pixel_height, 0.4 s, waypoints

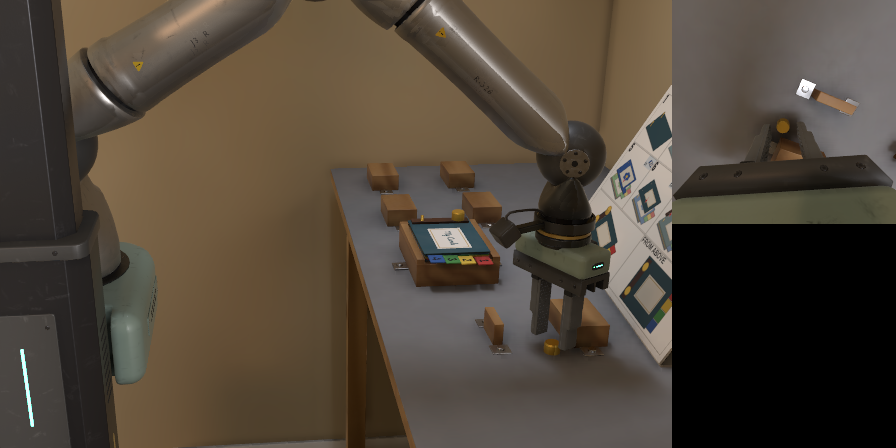R 265 508 978, 0 100 0, -54 0 84, 36. Base. Camera 535, 0 35 94, 100 0 0

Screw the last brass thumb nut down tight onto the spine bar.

R552340014500500500500 B500500500
